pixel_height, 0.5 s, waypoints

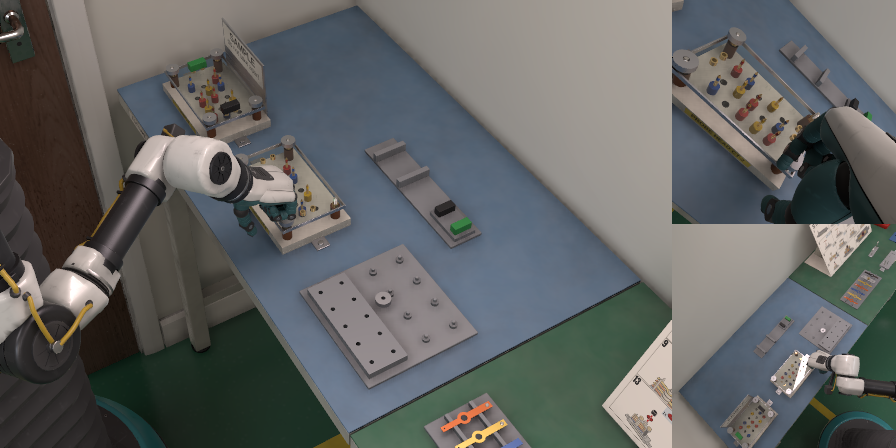R -115 1081 998, -1 100 0, 76 0 65, 16, tips 15 23 124, 16 65 124, 6 44 75, -10 40 66, -21 39 60. Base. Camera 1145, 0 74 68, 100 1 0

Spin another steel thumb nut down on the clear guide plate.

R273218064500500499507t500500500i498514502m500500500r500500500l500500500 B500500500
